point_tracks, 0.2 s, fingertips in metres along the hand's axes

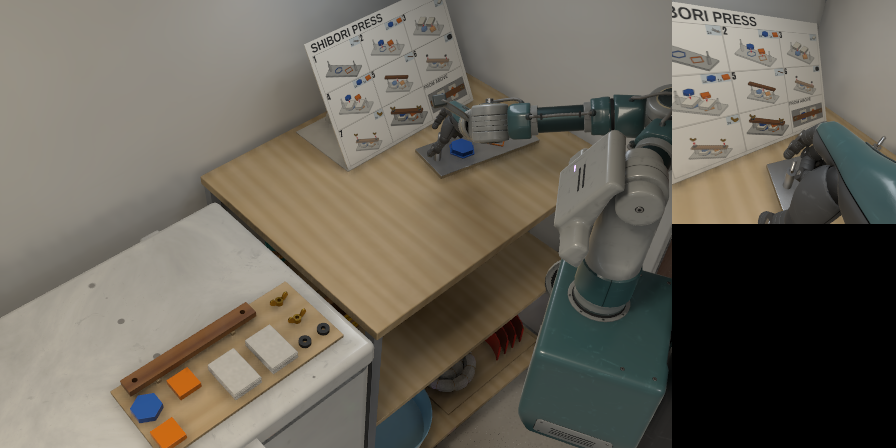R 212 -186 1690, -44 47 76, 19 -78 60, 44, tips 15 6 125, 15 87 125, 6 43 74, -10 40 66, -21 39 59. Base. Camera 1179, 0 -71 -70
0: (465.2, 103.8, 1.599)
1: (431.6, 147.4, 1.671)
2: (435.0, 126.1, 1.709)
3 thumb: (0.015, 0.006, 0.125)
4 index: (0.015, 0.087, 0.125)
5 middle: (0.006, 0.043, 0.074)
6 ring: (-0.010, 0.040, 0.066)
7 little: (-0.021, 0.039, 0.059)
base: (0.000, 0.000, 0.000)

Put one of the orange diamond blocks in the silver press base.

0: (444.6, 116.8, 1.564)
1: (413.7, 162.3, 1.636)
2: (412.4, 138.6, 1.671)
3 thumb: (0.016, 0.007, 0.125)
5 middle: (0.006, 0.043, 0.073)
6 ring: (-0.010, 0.040, 0.065)
